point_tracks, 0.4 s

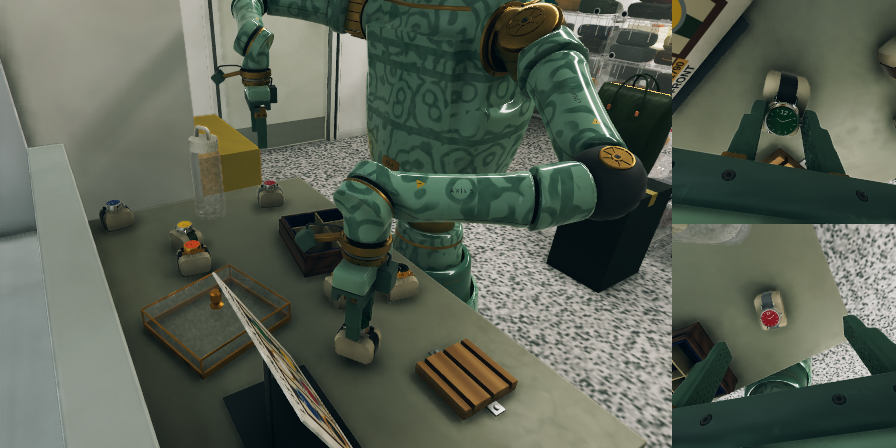R -185 -215 1109, -3 87 50, -27 -49 83, 110. L 35 147 691, -4 87 49, 42 -43 80, 36. Base. Camera 539, 3 -87 -49
0: (255.2, 82.5, 1.049)
1: (261.7, 142.7, 1.055)
2: (254.8, 125.1, 1.163)
10: (363.8, 253.7, 0.633)
11: (365.0, 310.3, 0.713)
12: (350.7, 332.6, 0.669)
base: (0.000, 0.000, 0.000)

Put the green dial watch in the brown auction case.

0: (255.3, 82.4, 1.050)
1: (261.8, 142.6, 1.055)
2: (254.8, 125.0, 1.163)
10: (363.0, 194.2, 0.612)
11: (363.3, 259.6, 0.693)
12: (350.6, 279.0, 0.648)
